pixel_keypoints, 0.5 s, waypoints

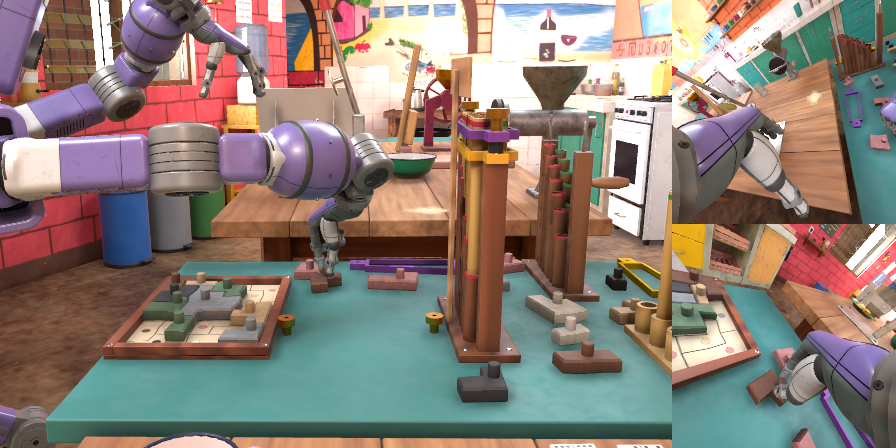R -17 74 1153, 1 97 23, -51 -19 84, 1, tips 15 36 124, 15 60 126, 6 44 67, -10 41 59. L -205 -263 1308, 1 97 22, -88 12 -45, 96, tips 15 12 123, 21 -106 124, 4 -106 125, -13 -107 122. Base. Camera 1128, -1 -97 -22

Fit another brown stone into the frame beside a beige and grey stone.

R475418455477526457476523455t501513495i502488496m500501496r500501498 L394208500 B500500500
